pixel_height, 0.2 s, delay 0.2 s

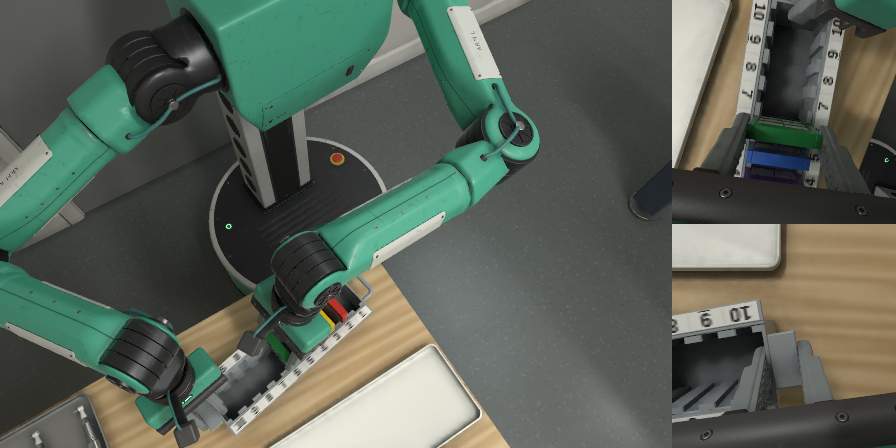R -194 835 81, 22 94 -24, -74 1 -67, 24. L -90 780 174, -26 94 -23, -67 0 74, 59. Camera 892, 0 90 44, 100 0 0

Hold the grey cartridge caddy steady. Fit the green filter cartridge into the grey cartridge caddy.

R210413057500500500476 L278346101500500500490
